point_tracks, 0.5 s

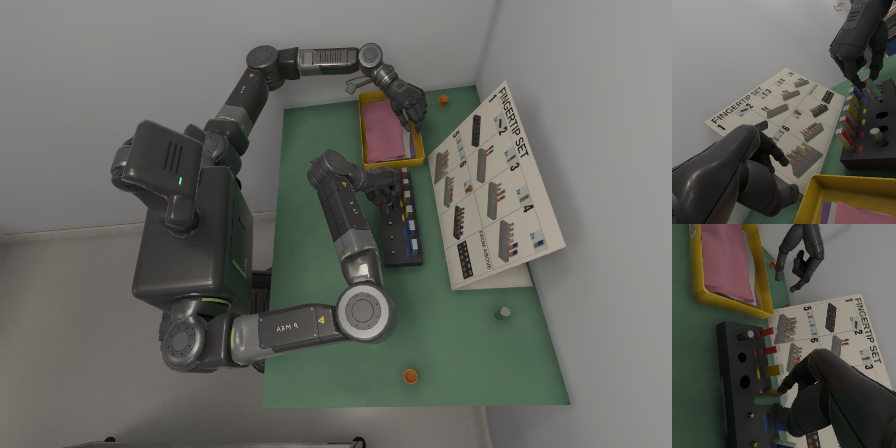R 134 -59 839, 42 65 63, 74 -65 18, 6, tips 16 32 124, 16 59 125, 7 45 62, -10 43 56, -22 41 51. L 220 -272 926, 44 71 55, -47 -34 81, 14, tips 15 -26 124, 15 -68 126, 6 -43 74, -10 -40 66, -21 -39 60. Base. Camera 846, -14 -44 -89
0: (370.7, 164.9, 0.763)
1: (383.6, 203.5, 0.836)
2: (390.6, 197.1, 0.841)
3: (0.016, 0.032, 0.124)
4: (0.016, 0.059, 0.125)
5: (0.007, 0.045, 0.062)
6: (-0.010, 0.043, 0.056)
7: (-0.022, 0.041, 0.051)
10: (398.2, 87.8, 0.860)
11: (408.2, 126.8, 0.940)
12: (416.2, 128.1, 0.912)
13: (0.015, -0.026, 0.124)
14: (0.015, -0.068, 0.126)
15: (0.006, -0.043, 0.074)
16: (-0.010, -0.040, 0.066)
17: (-0.021, -0.039, 0.060)
base: (0.000, 0.000, 0.000)

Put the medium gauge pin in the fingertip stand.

0: (370.9, 150.8, 0.801)
1: (383.9, 188.1, 0.875)
2: (389.2, 183.4, 0.879)
3: (0.017, 0.045, 0.120)
4: (0.018, 0.047, 0.121)
6: (-0.011, 0.042, 0.057)
7: (-0.021, 0.041, 0.051)
10: (398.2, 87.9, 0.860)
11: (408.1, 126.9, 0.940)
12: (416.2, 128.2, 0.912)
14: (0.015, -0.067, 0.126)
16: (-0.010, -0.040, 0.065)
